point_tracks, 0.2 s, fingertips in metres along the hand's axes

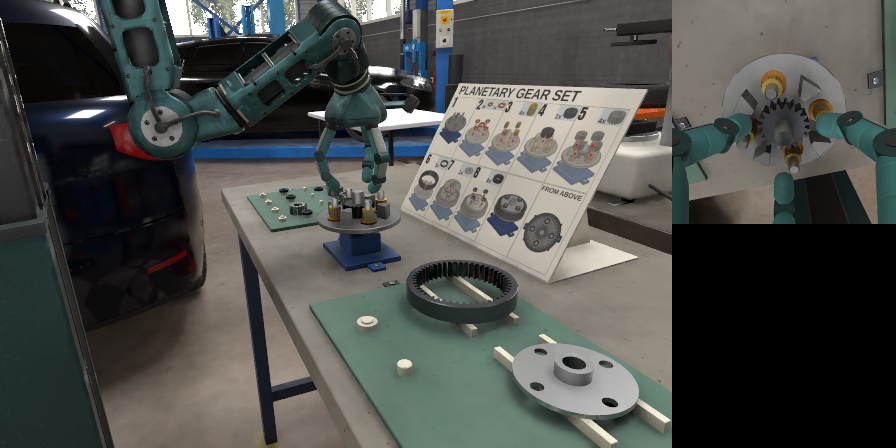R 37 -73 797, 5 94 33, -42 32 -85, 61, tips 0 -39 152, 33 19 152, -34 20 152. Base. Camera 318, -5 -94 -32
0: (354.5, 106.1, 0.758)
1: (366.2, 173.7, 0.832)
2: (347.7, 185.3, 0.763)
3 thumb: (0.000, -0.039, 0.152)
4 index: (0.033, 0.019, 0.152)
5 middle: (-0.034, 0.020, 0.152)
base: (0.000, 0.000, 0.000)

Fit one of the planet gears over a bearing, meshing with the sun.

0: (353.7, 99.0, 0.780)
1: (364.1, 166.1, 0.850)
2: (348.4, 175.5, 0.789)
3 thumb: (0.000, -0.034, 0.152)
4 index: (0.030, 0.017, 0.152)
5 middle: (-0.030, 0.018, 0.152)
